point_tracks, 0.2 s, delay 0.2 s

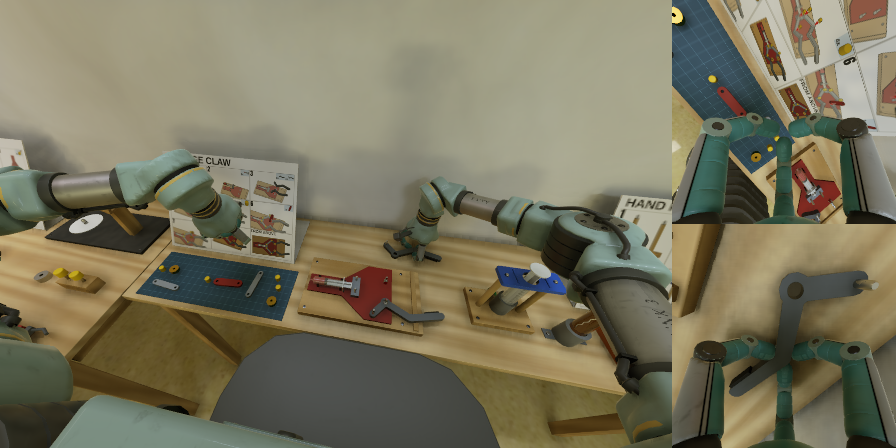R 254 89 740, 0 68 73, 11 -73 68, 18, tips 0 -19 132, 14 9 132, -13 9 132. L -251 20 565, -4 37 93, 15 -92 37, 12, tips 0 14 132, 12 -7 133, -12 -7 133. Base. Camera 583, 0 -71 -71
0: (422.9, 225.4, 0.653)
1: (413.3, 254.9, 0.727)
2: (411.9, 245.5, 0.753)
3: (0.000, -0.019, 0.132)
4: (0.014, 0.009, 0.132)
5: (-0.013, 0.009, 0.132)
10: (212.7, 210.9, 0.454)
11: (237.0, 224.9, 0.571)
12: (232.9, 236.9, 0.559)
13: (0.000, 0.014, 0.132)
14: (0.012, -0.007, 0.133)
15: (-0.012, -0.007, 0.133)
base: (0.000, 0.000, 0.000)

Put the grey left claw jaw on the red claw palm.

0: (427.4, 220.8, 0.604)
1: (415.6, 247.7, 0.693)
2: (414.8, 241.4, 0.706)
3: (0.000, -0.015, 0.131)
4: (0.011, 0.006, 0.130)
5: (-0.010, 0.004, 0.129)
10: (212.9, 210.8, 0.454)
11: (237.1, 224.9, 0.572)
12: (233.1, 236.7, 0.560)
